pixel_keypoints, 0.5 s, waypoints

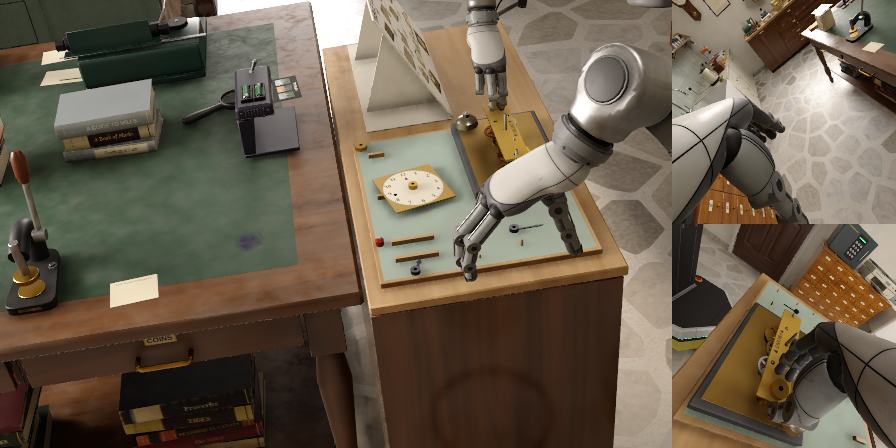R 327 -259 2051, 12 79 60, -4 61 -79, 34, tips 14 25 134, 26 76 135, 7 76 135, -11 43 71. L 210 29 1143, 13 79 60, 99 -16 0, 104, tips 9 10 133, 25 -112 135, 6 -113 135, -11 -113 131. Base. Camera 1172, -13 -79 -60

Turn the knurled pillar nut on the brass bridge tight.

R656233500656303498658319502t501505500i499496500m500495500r500500500 L679408500734523500628549500 B500500500
